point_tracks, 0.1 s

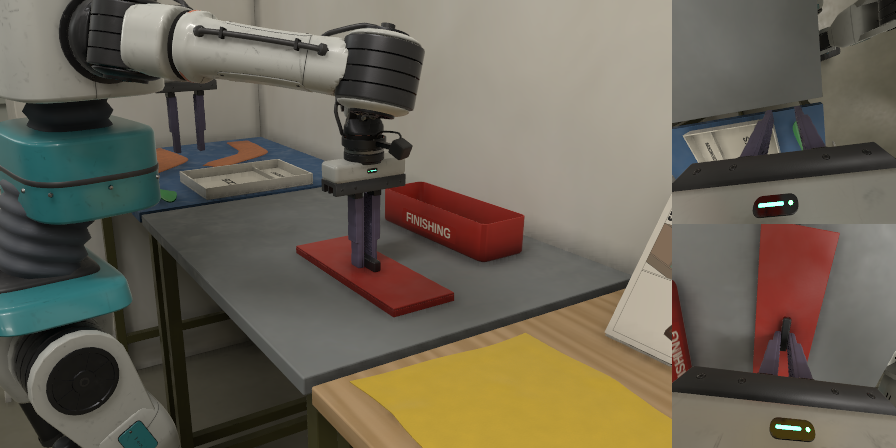R 46 56 1075, 2 95 31, -87 16 -46, 13. L -317 -169 1413, 2 95 31, -89 16 -44, 40. Base. Camera 408, -1 -95 -31
0: (363.0, 186.1, 1.039)
1: (371.7, 255.0, 1.083)
2: (354.5, 258.7, 1.068)
10: (183.3, 88.5, 1.376)
11: (174.3, 146.3, 1.399)
12: (201.7, 143.5, 1.426)
base: (0.000, 0.000, 0.000)

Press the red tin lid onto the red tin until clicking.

0: (363.0, 183.2, 1.037)
1: (368.2, 253.1, 1.078)
2: (357.8, 255.3, 1.069)
10: (183.4, 88.5, 1.376)
11: (174.4, 146.3, 1.400)
12: (201.8, 143.4, 1.426)
